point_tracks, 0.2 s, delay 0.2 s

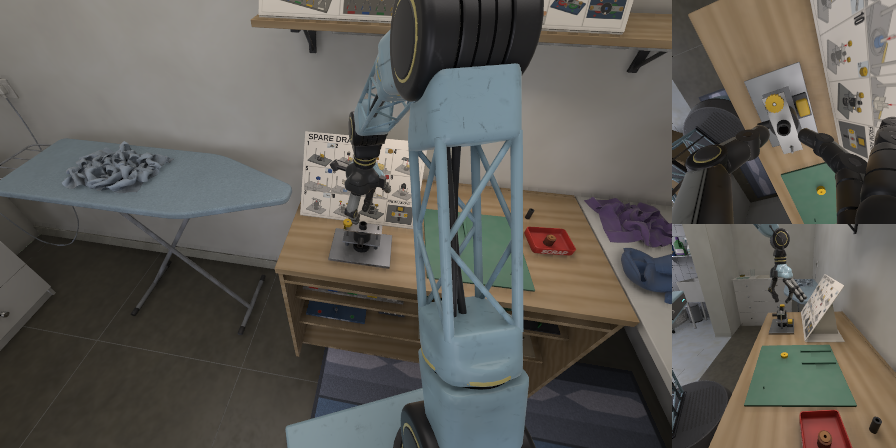R 75 -37 978, 0 71 71, 52 -60 60, 38, tips 0 -32 176, 30 123 159, 0 29 178, -30 125 157. Camera 1638, 0 -70 -71
0: (362.2, 178.9, 0.893)
1: (355.2, 216.3, 0.961)
2: (364.2, 205.2, 0.996)
3: (0.000, -0.032, 0.176)
4: (0.030, 0.123, 0.159)
5: (0.000, 0.029, 0.178)
6: (-0.030, 0.125, 0.157)

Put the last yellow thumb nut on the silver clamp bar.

0: (384.2, 183.3, 0.896)
1: (378.4, 221.0, 0.962)
2: (381.2, 208.3, 1.001)
4: (0.030, 0.125, 0.156)
5: (0.000, 0.030, 0.178)
6: (-0.030, 0.124, 0.157)
